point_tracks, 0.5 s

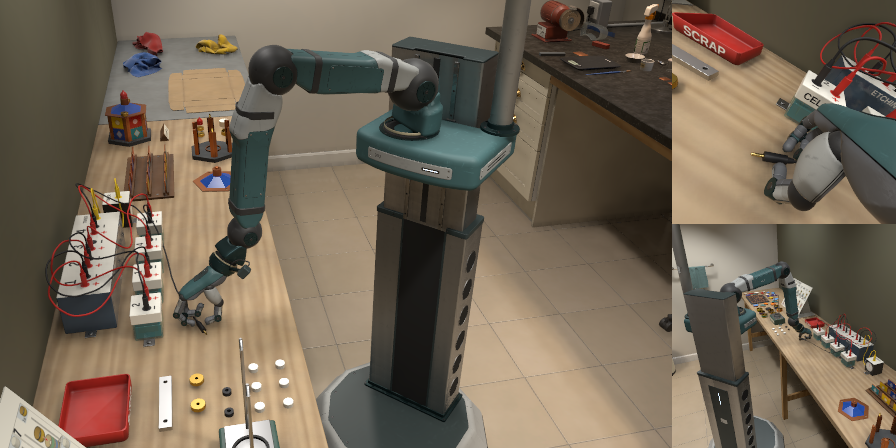R -302 227 1475, 3 96 28, -99 8 -15, 10, tips 17 29 106, 18 64 108, 6 43 74. Base. Camera 947, 1 -86 -50
0: (194.3, 274.7, 1.441)
1: (206.2, 324.6, 1.477)
2: (192.6, 325.9, 1.473)
3: (0.017, 0.029, 0.106)
4: (0.018, 0.064, 0.108)
5: (0.006, 0.043, 0.074)
base: (0.000, 0.000, 0.000)

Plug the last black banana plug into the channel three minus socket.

0: (194.8, 279.7, 1.445)
1: (205.1, 329.4, 1.480)
2: (194.5, 330.5, 1.477)
3: (0.017, 0.033, 0.106)
4: (0.018, 0.059, 0.108)
5: (0.005, 0.043, 0.075)
